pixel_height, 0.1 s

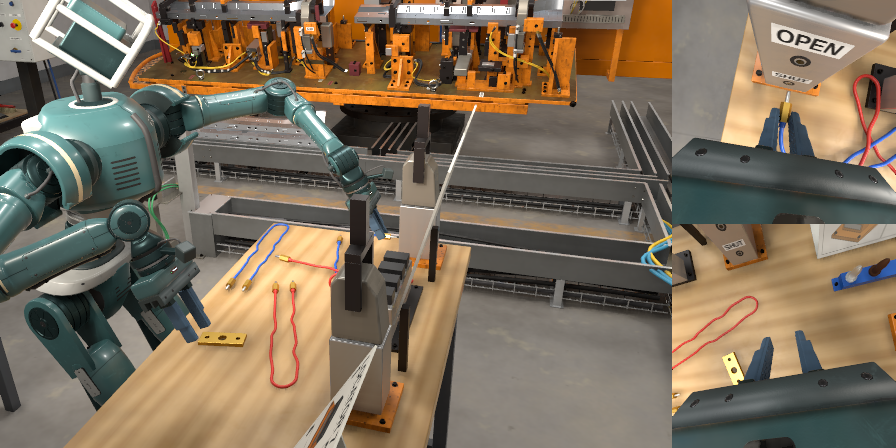R -242 586 844, 43 89 -13, -30 0 -95, 32. L 105 683 1393, 45 88 -13, -30 1 -95, 15. Base. Camera 739, -1 43 90, 100 2 0

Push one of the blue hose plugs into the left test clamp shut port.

L382232055500500499485 B500500500
